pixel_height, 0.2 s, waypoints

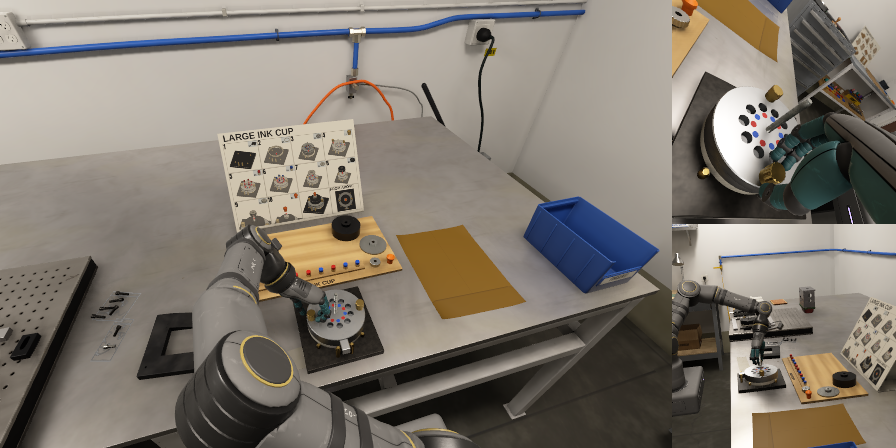R -53 589 393, -1 100 0, 97 1 -25, 24, tips 13 21 104, 21 58 105, 5 58 105. Base. Camera 661, 0 65 76, 100 0 0

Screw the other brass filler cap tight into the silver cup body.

R310312072501436499501t500500500i500500500m500500500 B500500500
